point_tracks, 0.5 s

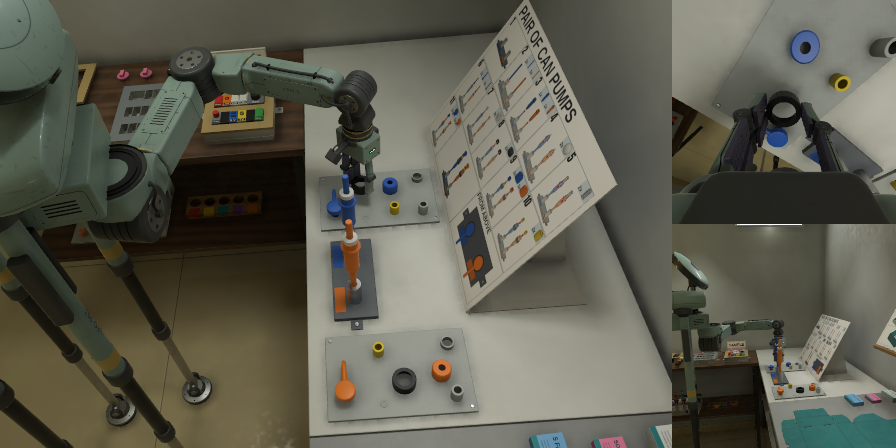R 56 -98 1359, 7 64 77, 68 54 -51, 43. Base. Camera 1053, -7 -64 -77
0: (357.3, 140.4, 1.267)
1: (350.0, 173.0, 1.375)
2: (369.2, 186.8, 1.343)
base: (0.000, 0.000, 0.000)

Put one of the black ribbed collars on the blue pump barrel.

0: (351.8, 113.4, 1.152)
1: (345.0, 151.9, 1.258)
2: (364.1, 165.1, 1.229)
